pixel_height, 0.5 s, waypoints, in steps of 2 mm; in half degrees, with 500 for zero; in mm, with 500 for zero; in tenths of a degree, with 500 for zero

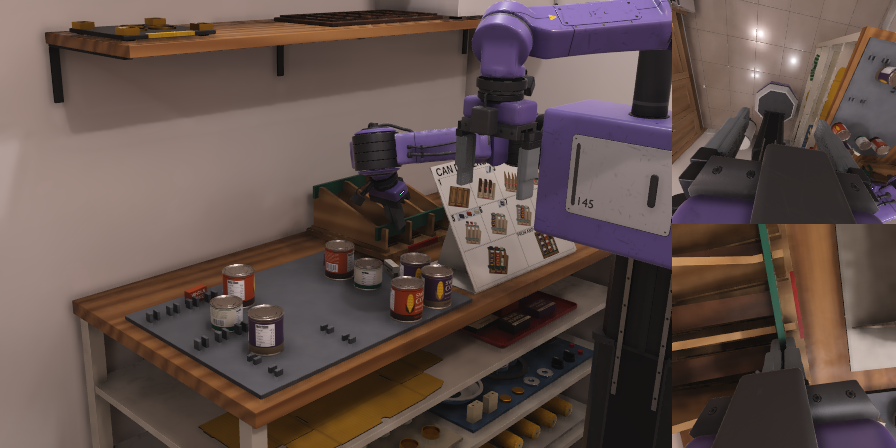R 163 641 1947, 29 91 29, 70 0 -71, 8. L 233 311 1133, 0 100 0, -70 0 72, 94. Base. Camera 1599, 0 31 95, 100 -1 0

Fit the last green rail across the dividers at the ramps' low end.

R396222478500500500511 L493182644 B500500500
